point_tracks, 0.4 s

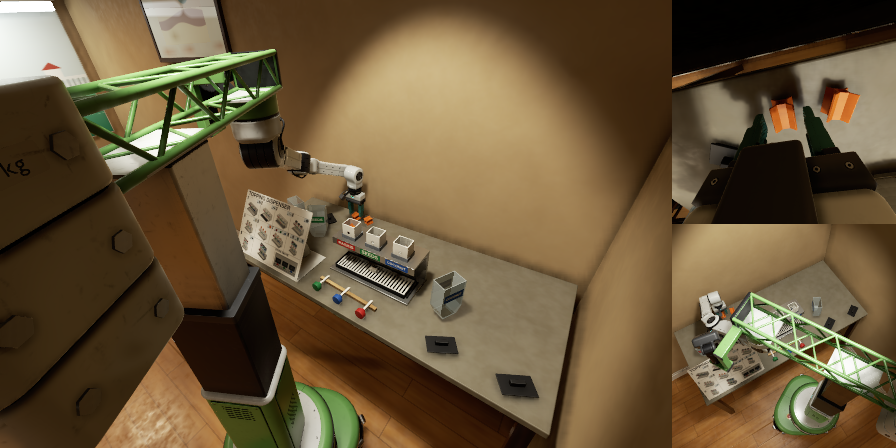R 108 -61 1607, 8 83 56, 77 30 -57, 53. Base. Camera 890, -8 -83 -55
0: (354.2, 191.9, 1.540)
1: (349.8, 209.8, 1.627)
2: (360.8, 213.6, 1.586)
base: (0.000, 0.000, 0.000)

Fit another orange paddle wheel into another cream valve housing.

0: (354.2, 191.8, 1.540)
1: (352.1, 210.5, 1.618)
2: (358.4, 212.7, 1.594)
